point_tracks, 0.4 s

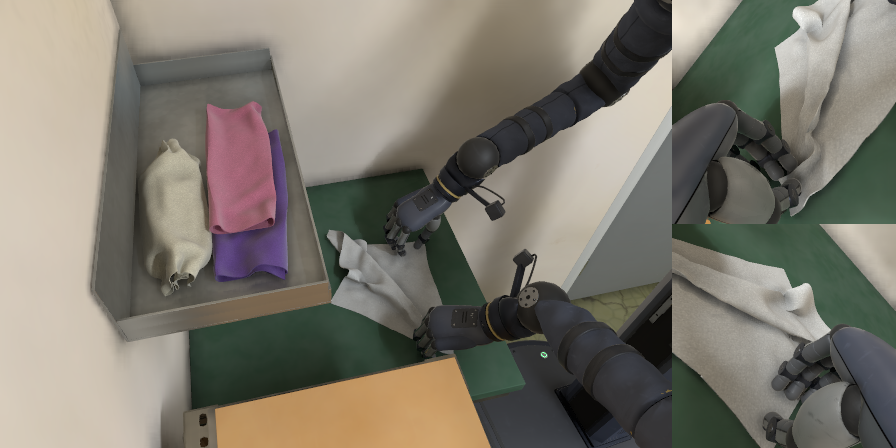R 150 44 1011, -5 64 77, -93 25 -27, 19, tips 15 32 123, 21 66 125, 4 66 125, -13 67 121, -28 69 110. L 181 206 877, -5 63 78, 97 21 -11, 7, tips 16 -40 122, 20 -62 124, 4 -61 124, -13 -58 122, -28 -60 110. Camera 818, -1 -64 -76
0: (421.0, 205.2, 0.919)
1: (418.6, 242.6, 1.016)
2: (401.2, 247.7, 1.006)
3: (0.015, 0.032, 0.123)
4: (0.021, 0.066, 0.125)
5: (0.004, 0.066, 0.125)
6: (-0.013, 0.067, 0.121)
7: (-0.028, 0.069, 0.110)
10: (455.7, 307.1, 0.784)
11: (447.3, 343.7, 0.875)
12: (432.0, 340.0, 0.878)
13: (0.016, -0.040, 0.122)
14: (0.020, -0.062, 0.124)
15: (0.004, -0.061, 0.124)
16: (-0.013, -0.058, 0.122)
17: (-0.028, -0.060, 0.110)

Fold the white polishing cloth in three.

0: (421.6, 206.3, 0.922)
1: (423.0, 242.2, 1.022)
2: (398.6, 249.6, 1.007)
3: (0.015, 0.015, 0.126)
6: (-0.013, 0.068, 0.121)
10: (456.3, 308.1, 0.785)
11: (446.7, 344.4, 0.877)
12: (435.2, 341.7, 0.879)
13: (0.016, -0.046, 0.120)
14: (0.020, -0.056, 0.123)
15: (0.004, -0.058, 0.123)
16: (-0.013, -0.056, 0.122)
17: (-0.028, -0.059, 0.110)
